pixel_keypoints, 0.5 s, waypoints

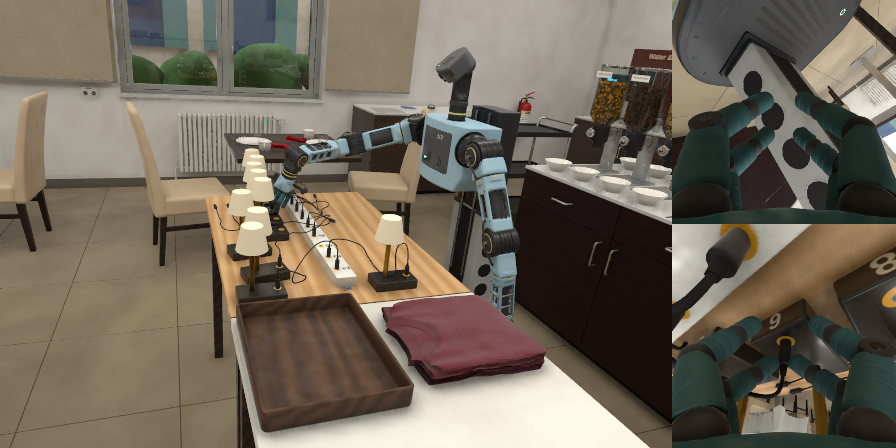R -230 -73 1869, -38 79 47, -33 36 -87, 39, tips 18 -27 131, 19 29 131, -19 12 125, -19 -12 125. L 514 411 1808, -16 31 94, -75 -66 9, 17, tips 19 17 131, 19 -17 131, -19 -16 131, -19 17 131. Base. Camera 1465, 7 -93 -36

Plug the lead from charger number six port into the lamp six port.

R452431498444466496438472501t500500500i500499500m500513505r500488505 L649656500630655500639668500t500500499i500499499m500500500r500500500 B500500500
